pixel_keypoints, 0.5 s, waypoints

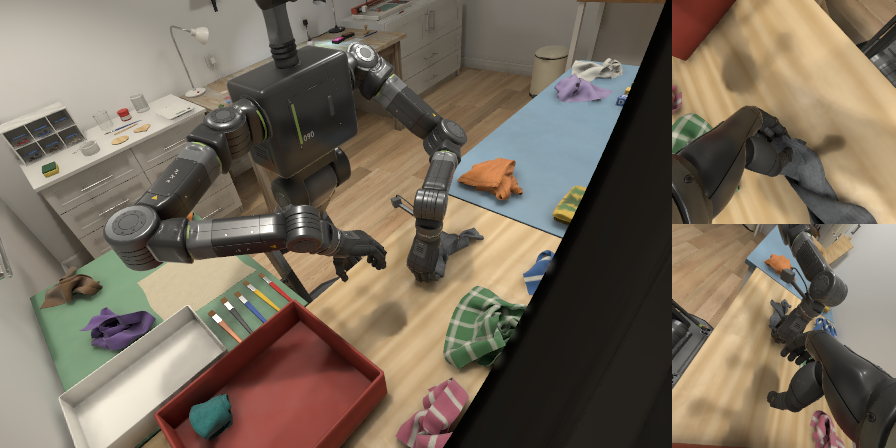R 51 101 884, 18 75 63, 82 -47 32, 60, tips 15 9 124, 21 84 125, 4 84 125, -13 85 122, -28 87 109. L 250 113 1052, 49 39 78, 53 -85 9, 5, tips 17 -41 120, 21 -61 124, 4 -62 123, -13 -61 122, -28 -63 109. Base. Camera 1619, -17 -75 -64

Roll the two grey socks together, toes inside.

R513506500506578499536550501t500500500i500501500m500500500r500500500l500500500 L580530503593553501590560501t500491498i500509498m500503500r500504500l501503500 B500500500
